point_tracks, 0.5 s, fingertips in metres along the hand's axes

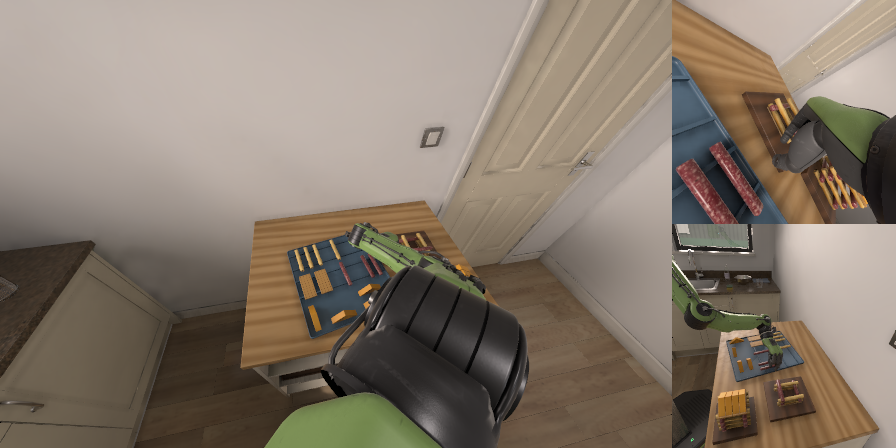R 213 118 899, 33 74 59, 74 -59 32, 11, tips 15 28 125, 15 65 126, 7 44 74, -10 40 66. Base. Head -52 46. Camera 798, 0 -69 -72
0: (381.9, 230.8, 0.828)
1: (385.4, 254.8, 0.894)
2: (390.7, 249.8, 0.904)
3 thumb: (0.015, 0.028, 0.125)
4 index: (0.015, 0.065, 0.126)
5 middle: (0.007, 0.044, 0.074)
6 ring: (-0.010, 0.040, 0.066)
base: (0.000, 0.000, 0.000)
head: (-0.909, 0.805)

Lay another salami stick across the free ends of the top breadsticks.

0: (373.8, 229.7, 0.846)
1: (374.9, 256.9, 0.895)
2: (381.6, 253.8, 0.903)
3 thumb: (0.015, 0.029, 0.125)
5 middle: (0.006, 0.044, 0.073)
